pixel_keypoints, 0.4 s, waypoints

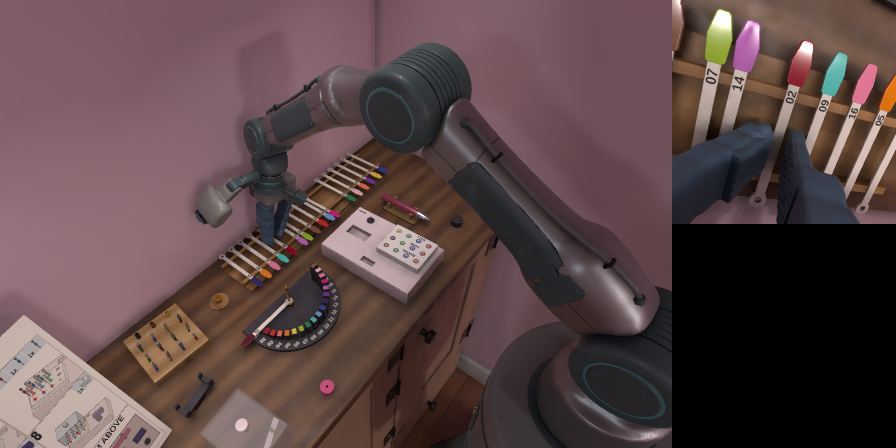R -149 29 1002, -9 79 60, -63 42 -65, 11. Camera 768, -6 -68 -73

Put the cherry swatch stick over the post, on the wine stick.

R434458510439520509429529509
